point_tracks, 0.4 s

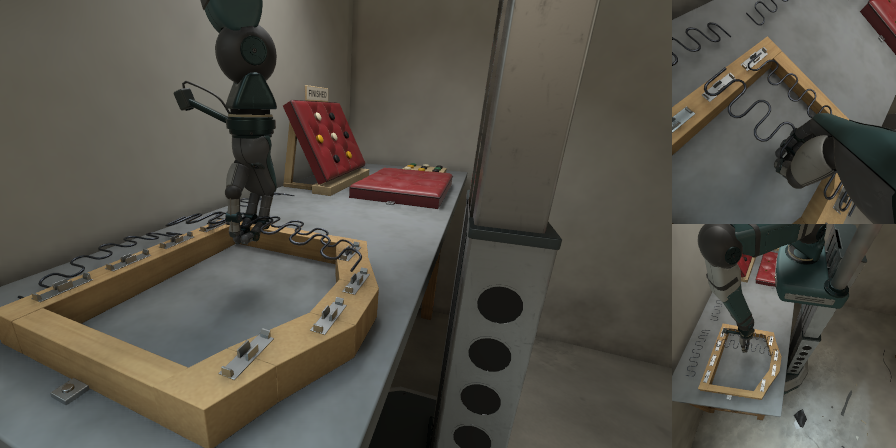R -146 10 486, -26 93 -26, 32 33 89, 1, tips 16 48 119, 21 66 125, 4 62 125. Base. Camera 1072, 2 -95 -32
0: (260.4, 156.8, 0.517)
1: (229.8, 227.7, 0.476)
2: (238.2, 232.2, 0.495)
3: (0.016, 0.048, 0.119)
4: (0.021, 0.066, 0.125)
5: (0.004, 0.062, 0.125)
base: (0.000, 0.000, 0.000)

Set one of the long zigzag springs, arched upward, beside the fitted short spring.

0: (261.0, 171.7, 0.525)
1: (231.1, 242.7, 0.485)
2: (239.0, 246.5, 0.503)
3: (0.016, 0.061, 0.112)
4: (0.021, 0.063, 0.125)
5: (0.004, 0.059, 0.124)
base: (0.000, 0.000, 0.001)
